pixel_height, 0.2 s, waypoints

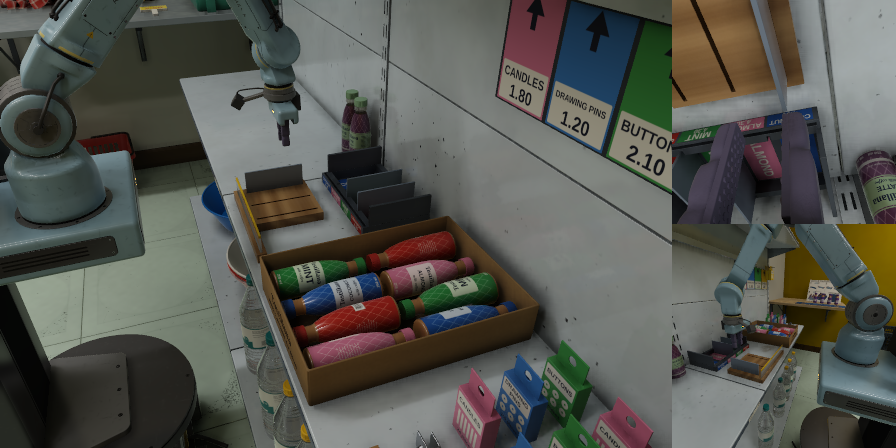R -125 493 1129, 1 100 -1, -32 1 95, 24. Camera 641, 0 54 84, 100 1 0

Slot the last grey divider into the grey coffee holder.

R275149116501500501500
